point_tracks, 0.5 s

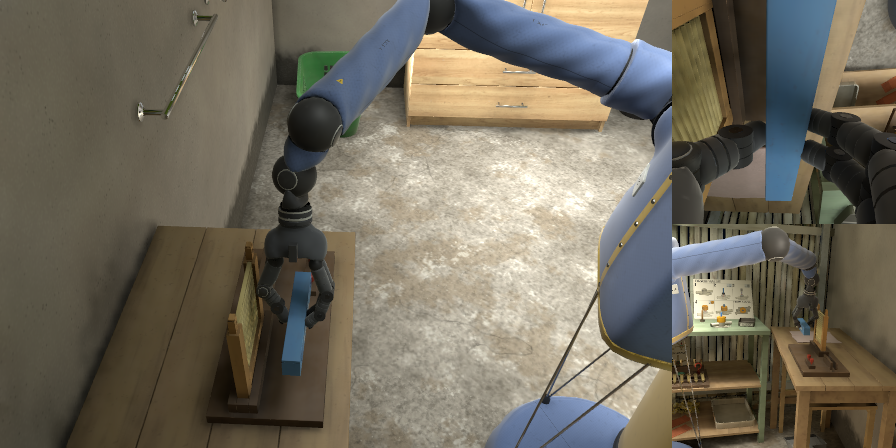R -72 165 1101, -1 95 32, 100 2 -4, 26, tips 0 -24 176, 15 25 177, -15 25 177. Base. Camera 1023, 0 -76 -65
0: (295.0, 251.8, 1.062)
1: (283.7, 311.8, 1.102)
2: (308.5, 312.5, 1.100)
3: (0.000, -0.024, 0.176)
4: (0.015, 0.025, 0.177)
5: (-0.015, 0.025, 0.177)
base: (0.000, 0.000, 0.000)

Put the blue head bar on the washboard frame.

0: (281.5, 199.8, 0.986)
1: (274.9, 266.5, 1.025)
2: (293.0, 266.7, 1.023)
3: (0.000, -0.004, 0.168)
4: (0.015, 0.010, 0.173)
5: (-0.015, 0.008, 0.172)
